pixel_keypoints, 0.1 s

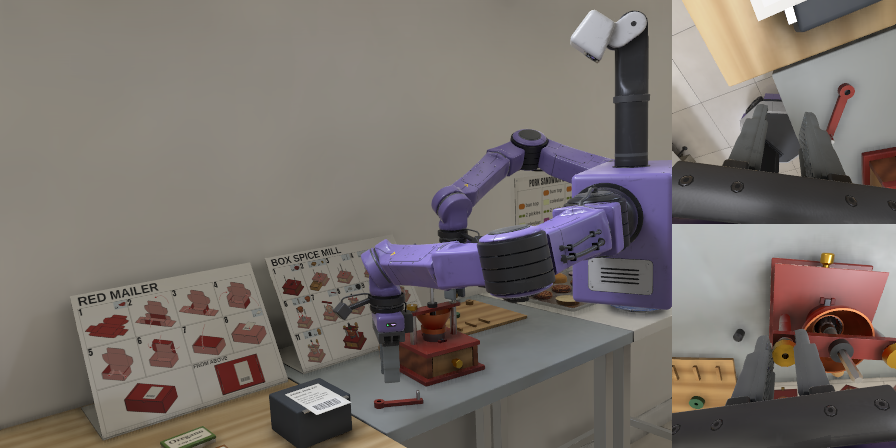R 282 163 1469, 6 99 15, -74 14 -66, 24. L 103 281 1177, 6 99 15, -6 -14 99, 34. Base. Camera 568, -7 -99 -15

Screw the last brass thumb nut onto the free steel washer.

R615529501619602495614605506 L550627500
